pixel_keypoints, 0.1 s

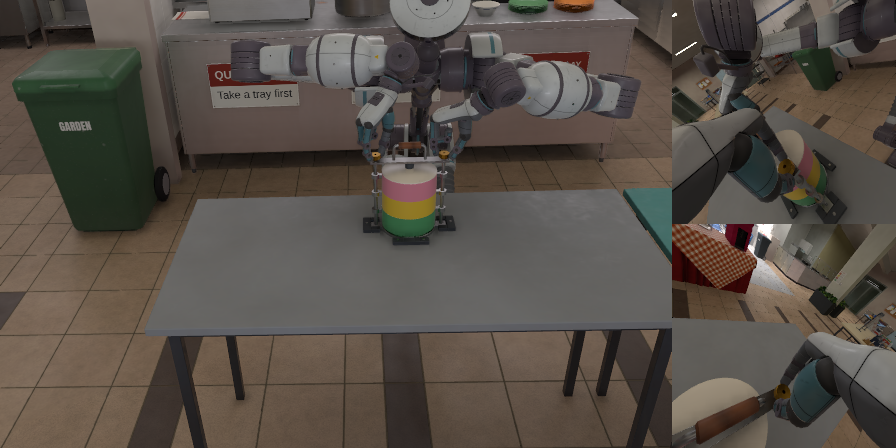R 105 -191 1759, 3 86 51, -78 34 -53, 12, tips 20 35 153, 23 79 155, 9 55 79. L 290 -193 1748, -7 82 57, 93 25 -26, 11, tips 21 -36 153, 23 -81 155, 9 -56 78. Camera 1001, -4 -85 -53

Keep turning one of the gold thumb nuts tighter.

R539328500541390498535393503t504513497i502487496m500500500 L613329499610392500603389500t501487496i502514496m500500500
